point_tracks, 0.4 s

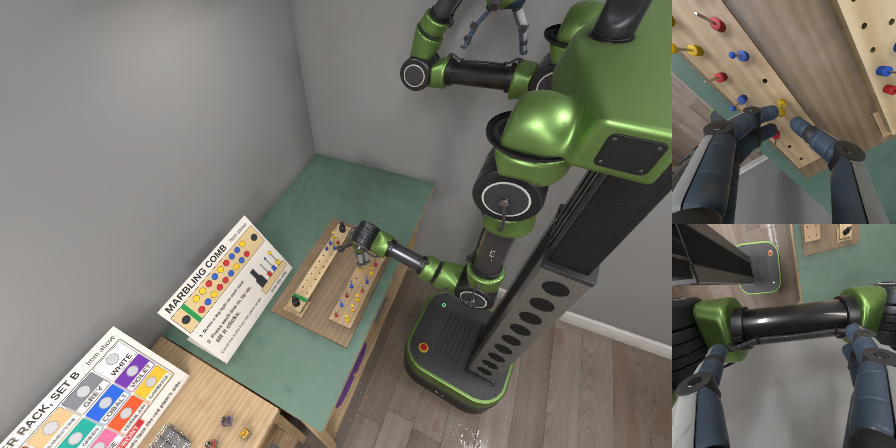R 422 -479 849, 10 65 76, -83 -37 42, 126, tips 0 -75 146, 12 74 147, -12 74 147. L 90 131 1200, 10 65 76, -34 -69 63, 12, tips 0 15 145, 12 -14 146, -12 -14 147. Base. Camera 1898, -9 -65 -76
0: (507.1, -10.2, 0.758)
1: (522.5, 47.5, 0.818)
2: (465.7, 40.3, 0.880)
3: (0.000, -0.075, 0.146)
4: (0.012, 0.074, 0.147)
5: (-0.012, 0.074, 0.147)
10: (357.6, 238.4, 1.109)
11: (357.3, 254.5, 1.210)
12: (360.6, 261.0, 1.189)
13: (0.000, 0.015, 0.145)
14: (0.012, -0.014, 0.146)
15: (-0.012, -0.014, 0.147)
base: (0.000, 0.000, 0.000)

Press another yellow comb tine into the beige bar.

10: (357.9, 241.8, 1.123)
11: (357.4, 257.2, 1.225)
12: (361.0, 264.3, 1.202)
13: (0.000, 0.017, 0.145)
15: (-0.012, -0.016, 0.146)
